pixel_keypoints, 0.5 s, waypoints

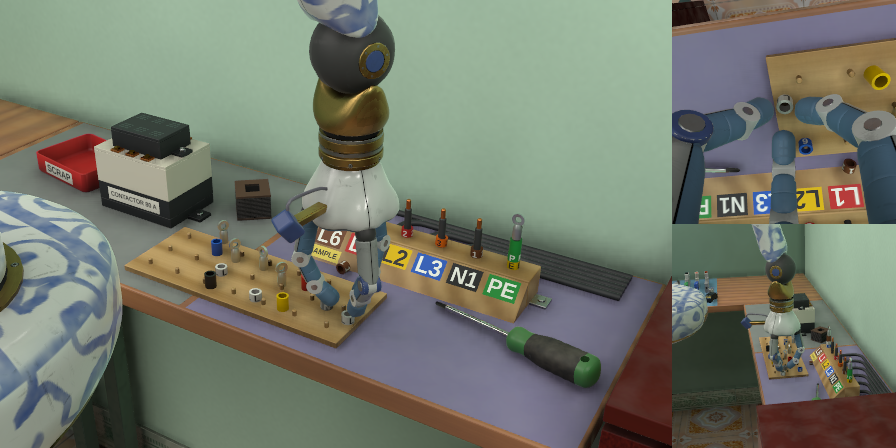R 13 70 884, 0 88 48, -36 -45 82, 19, tips 0 -17 147, 15 9 147, -15 8 147. Base. Camera 1243, 1 -88 -48

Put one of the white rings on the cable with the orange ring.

R511467511518641508503607512t500500500i499499500m500500500 B500500500
